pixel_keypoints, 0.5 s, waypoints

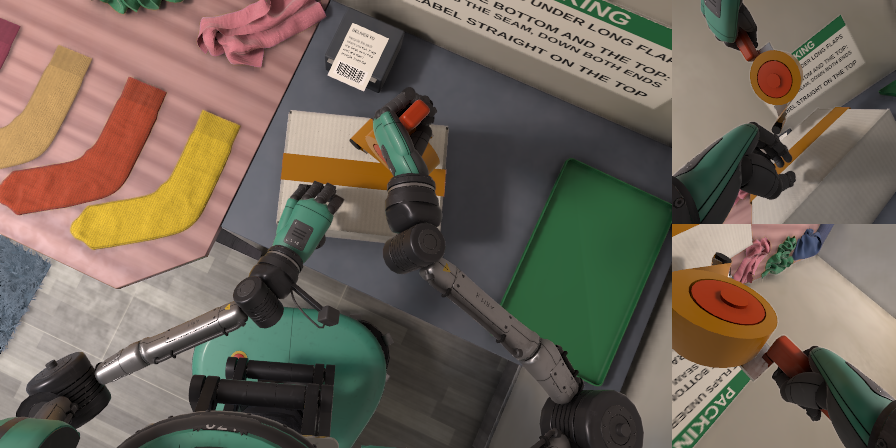R 129 -174 821, 60 -77 19, -79 -55 26, 0, tips 37 73 99, 16 37 86, 5 30 77, -8 25 74, -19 25 79. L -8 -26 1041, 27 -31 91, -38 84 39, 12, tips 15 -33 125, 21 -60 125, 4 -60 125, -13 -61 122, -27 -63 109. Base. Camera 1199, -1 -12 -99

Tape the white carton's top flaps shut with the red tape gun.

R564416508636350514626333509t494512488i498500497m500501497r500501496l502499498 L472510500491486499497466501t500500500i500500500m499500501r500499500l500500500 B500500500
